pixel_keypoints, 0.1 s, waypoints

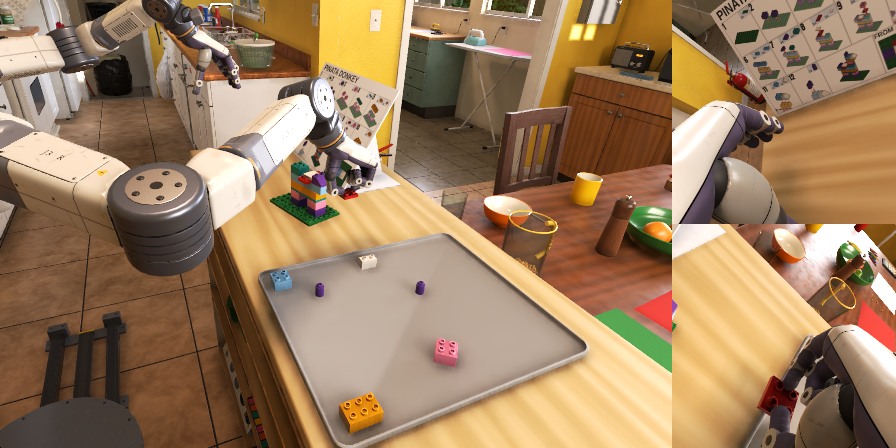R 24 -57 840, -4 87 50, 83 -25 49, 7, tips 18 31 106, 18 63 108, 6 43 68, -10 41 60, -21 40 55. L -302 -348 1075, -4 87 50, -69 33 -64, 96, tips 15 12 123, 21 -106 124, 4 -106 125, -13 -107 122, -28 -104 102. Camera 495, 4 -87 -50

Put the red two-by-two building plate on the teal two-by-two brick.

R500341548493429546501425543t500503499i500498499m500500501r500500500l500500500 L376218500361299500400290500
